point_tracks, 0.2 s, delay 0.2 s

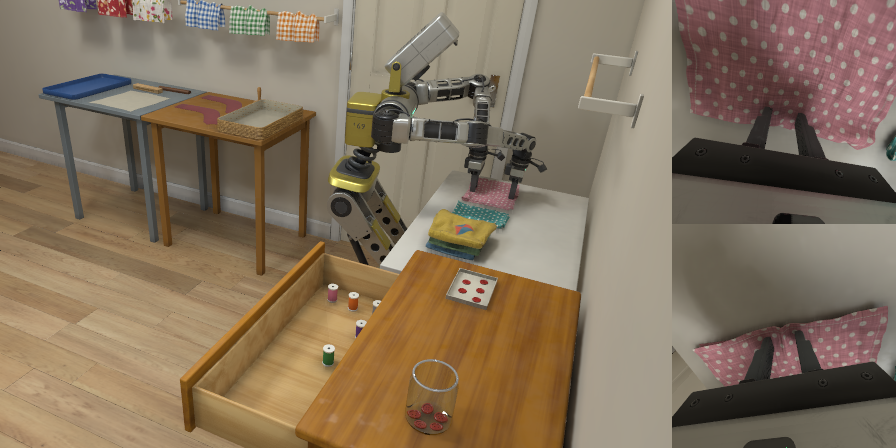R 674 -114 2168, -8 88 47, -38 41 -83, 31. L 538 -146 2213, -2 89 46, -38 42 -82, 33. Base. Camera 1644, 5 -88 -46
0: (518.5, 164.1, 2.111)
1: (511.9, 190.7, 2.189)
2: (510.3, 195.6, 2.146)
10: (476.8, 156.8, 2.158)
11: (471.6, 188.2, 2.191)
12: (474.0, 183.3, 2.235)
base: (0.000, 0.000, 0.000)

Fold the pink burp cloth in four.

0: (518.2, 164.8, 2.112)
1: (511.7, 191.3, 2.191)
2: (510.1, 196.5, 2.146)
10: (476.8, 157.5, 2.159)
11: (471.4, 188.9, 2.192)
12: (473.9, 184.0, 2.236)
